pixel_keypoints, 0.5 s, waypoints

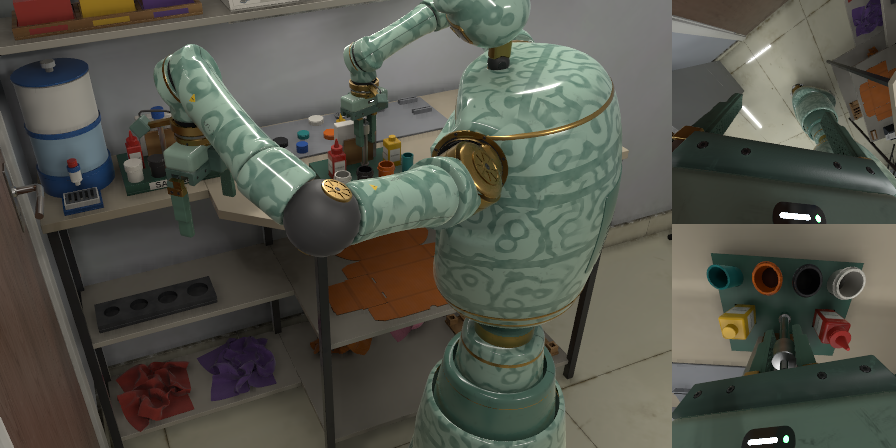R 72 -208 1699, 5 84 55, -78 37 -50, 24. L -195 -25 1061, 3 83 56, 39 -52 76, 110. Base. Camera 889, -3 -83 -56

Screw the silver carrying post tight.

R526304500532372493524371508 L362369500 B500500500
